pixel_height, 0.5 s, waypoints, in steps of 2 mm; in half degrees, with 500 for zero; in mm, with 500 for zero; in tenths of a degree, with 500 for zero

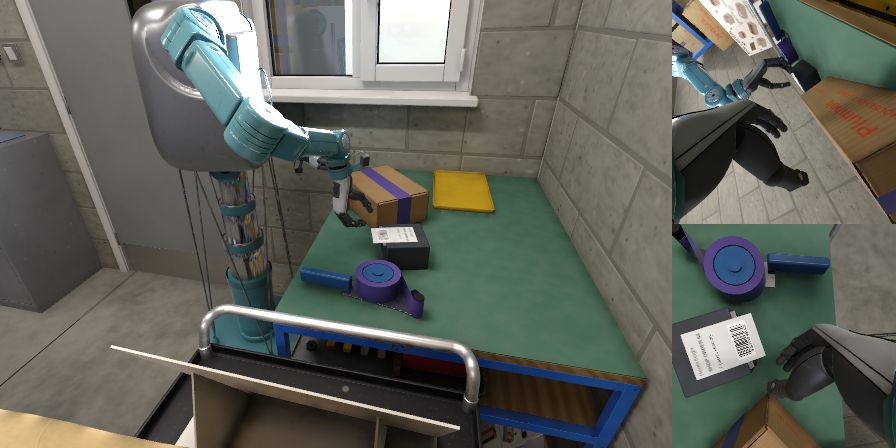R 67 489 907, 67 68 28, -56 72 -41, 26, tips 15 26 125, 21 67 125, 4 67 125. L 10 422 1157, 99 11 6, -6 7 100, 70, tips 15 -5 124, 21 -89 125, 4 -89 125. Base. Camera 1409, -1 49 87, 100 3 0

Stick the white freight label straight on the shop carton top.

R359219458513530486501t500500500i500500500m500500500 L341162493500500500499t500500500i500500500m500500500 B500500500
